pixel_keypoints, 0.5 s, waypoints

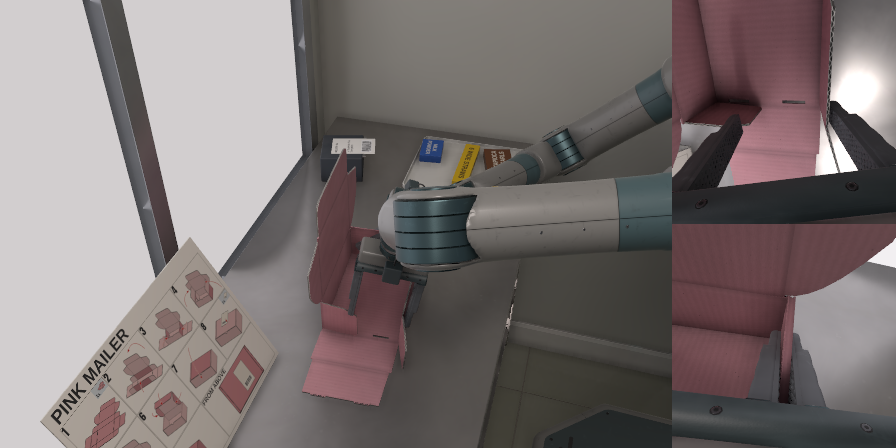R 63 45 1589, -76 36 55, 26 -61 75, 8. L 86 175 1371, -14 77 62, 98 21 -3, 99. Base. Camera 1051, -4 -79 -61

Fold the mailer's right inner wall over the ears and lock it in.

R568506505525539506527530502 L554566501574642500512622501 B500500500
